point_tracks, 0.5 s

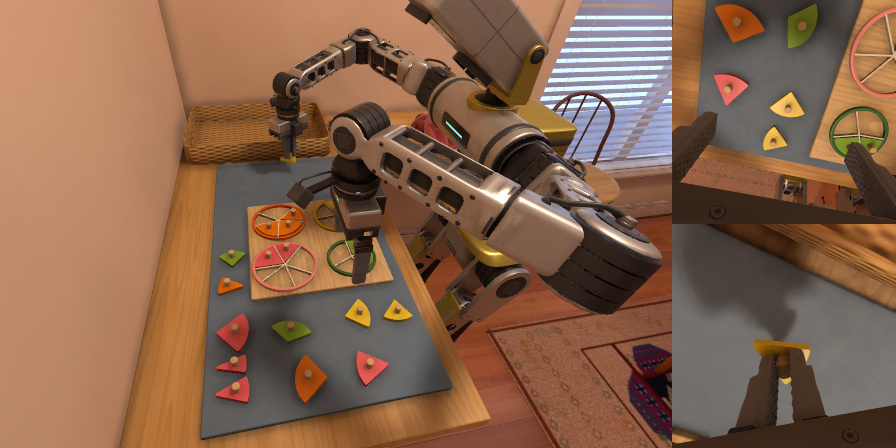R -143 -218 1120, -5 75 66, 66 -47 58, 12. L 22 40 594, -4 75 66, -22 -65 73, 110. Base. Camera 1497, 4 -75 -66
0: (287.2, 115.6, 1.041)
1: (284.8, 154.2, 1.111)
2: (292.5, 150.5, 1.130)
10: (353.8, 187.8, 0.515)
11: (339.1, 221.9, 0.641)
12: (358.8, 277.8, 0.547)
base: (0.000, 0.000, 0.000)

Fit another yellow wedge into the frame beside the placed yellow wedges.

0: (308.2, 127.9, 0.957)
1: (305.1, 167.4, 1.032)
2: (311.6, 166.0, 1.039)
10: (353.9, 188.1, 0.515)
11: (339.2, 222.1, 0.641)
12: (358.9, 278.1, 0.547)
